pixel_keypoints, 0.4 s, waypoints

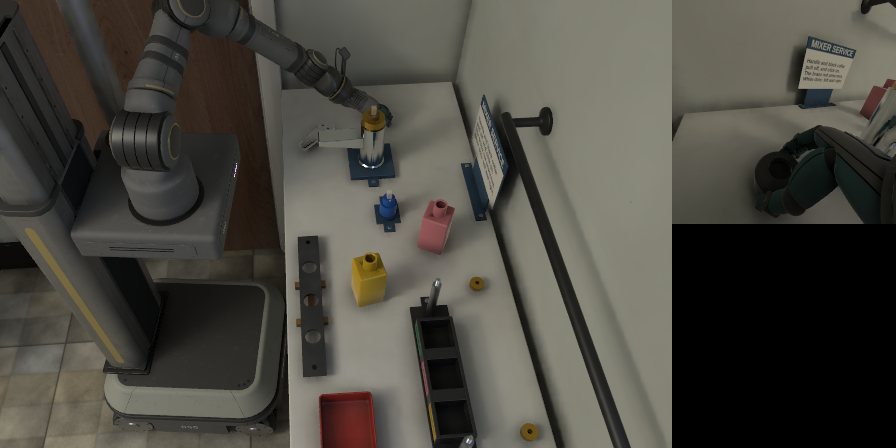R 103 -266 1439, 41 16 90, 72 55 -42, 49, tips 13 7 104, 18 68 105, 4 69 105. Base. Camera 1007, 0 -60 -80

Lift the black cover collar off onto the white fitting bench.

R523308500530324502553346500t500497500i500503500m500503500 B500500500
